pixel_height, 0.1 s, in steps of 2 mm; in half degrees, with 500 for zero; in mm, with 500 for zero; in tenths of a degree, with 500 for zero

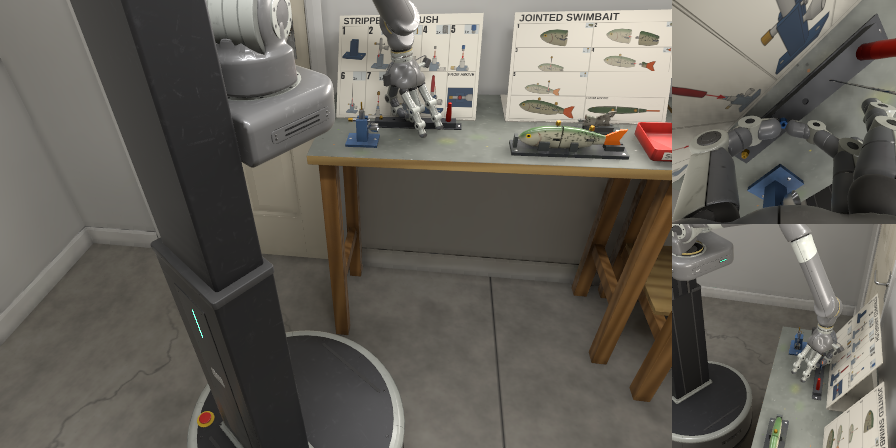R 165 625 1286, 8 100 -1, 55 -6 -83, 5, tips 0 -16 158, 30 107 170, 0 12 160, -30 106 170. Base. Camera 1471, -4 62 79, 100 7 0

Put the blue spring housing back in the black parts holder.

R405117423500500500499t500499499i500500500r500500500 B500500500
